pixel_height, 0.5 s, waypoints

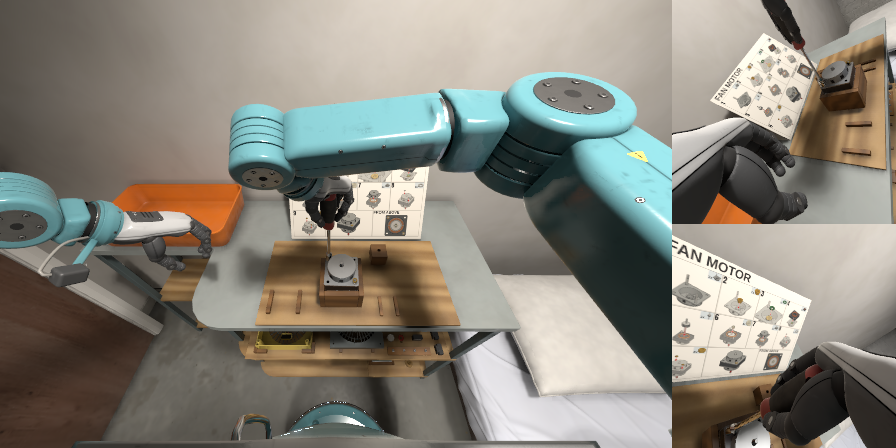R -14 316 312, -3 100 5, 76 -1 65, 17, tips 15 29 124, 24 61 125, 6 61 124. L -287 371 254, 1 100 -1, -64 0 -76, 31, tips 15 -24 124, 24 -70 125, 6 -70 125. Base. Head 0 47. Camera 573, 0 73 68, 100 0 0

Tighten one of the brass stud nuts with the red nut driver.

R328217255500469500484t506514496i499494499m500495498 L191256202500499501499t499500500i500500500m500500500 B500500500 E501500
